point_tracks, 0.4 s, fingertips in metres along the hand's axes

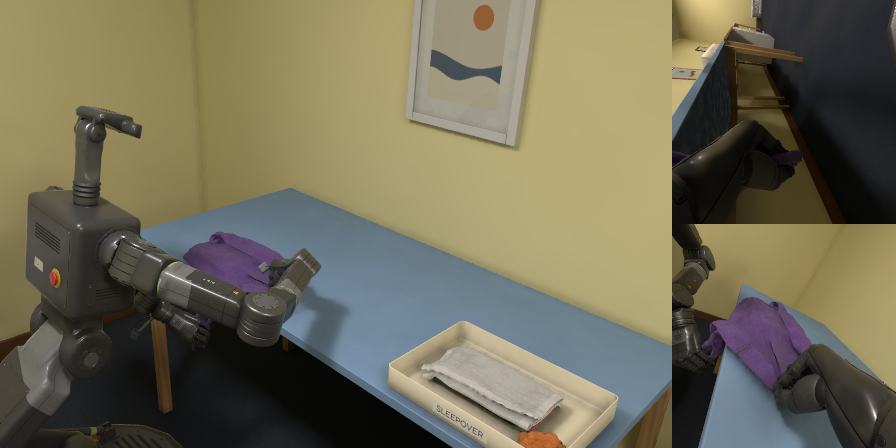R -182 189 1863, -28 76 59, -29 -65 70, 0, tips 14 39 125, 22 48 125, 2 48 126, -13 47 121, -28 49 109. L -419 371 2003, 45 50 74, -71 -30 64, 0, tips 15 -39 125, 22 -50 126, 4 -46 125, -13 -47 122, -28 -49 109. Base. Camera 1721, 3 -92 -40
0: (282.1, 257.7, 1.792)
1: (273.5, 290.2, 1.856)
2: (272.0, 285.2, 1.870)
3 thumb: (0.014, 0.039, 0.125)
4 index: (0.022, 0.048, 0.125)
5 middle: (0.002, 0.048, 0.126)
6 ring: (-0.013, 0.047, 0.121)
7 little: (-0.028, 0.049, 0.109)
10: (176.9, 326.8, 1.915)
11: (199.4, 340.1, 2.010)
12: (203.1, 342.7, 1.997)
13 thumb: (0.015, -0.039, 0.125)
14 index: (0.022, -0.050, 0.126)
15 middle: (0.004, -0.046, 0.125)
16 ring: (-0.013, -0.047, 0.122)
17 little: (-0.028, -0.049, 0.109)
base: (0.000, 0.000, 0.000)

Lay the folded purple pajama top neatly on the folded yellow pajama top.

0: (282.1, 257.9, 1.792)
1: (273.5, 290.3, 1.856)
2: (272.0, 285.3, 1.870)
3 thumb: (0.019, 0.072, 0.109)
4 index: (0.018, 0.030, 0.116)
5 middle: (0.005, 0.038, 0.121)
6 ring: (-0.013, 0.048, 0.121)
7 little: (-0.028, 0.050, 0.109)
10: (174.2, 303.6, 1.884)
11: (191.9, 324.6, 1.972)
12: (195.6, 327.2, 1.959)
13 thumb: (0.020, -0.072, 0.109)
14 index: (0.019, -0.031, 0.117)
15 middle: (0.005, -0.038, 0.121)
